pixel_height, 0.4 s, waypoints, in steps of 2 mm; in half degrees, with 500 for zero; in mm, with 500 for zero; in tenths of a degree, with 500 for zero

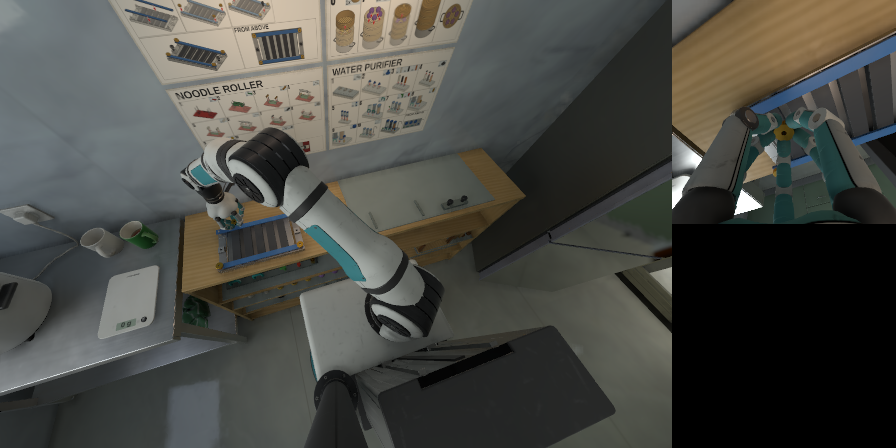R -389 735 448, 1 100 0, 44 -1 -90, 20, tips 0 -18 146, 17 -5 146, 11 15 146, -11 14 146, -17 -6 146. Base. Camera 1631, 0 86 51, 100 0 0

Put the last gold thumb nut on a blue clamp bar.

R210222448500457502485t500513493i485505492m489487490r511485490l520504489 B500500500
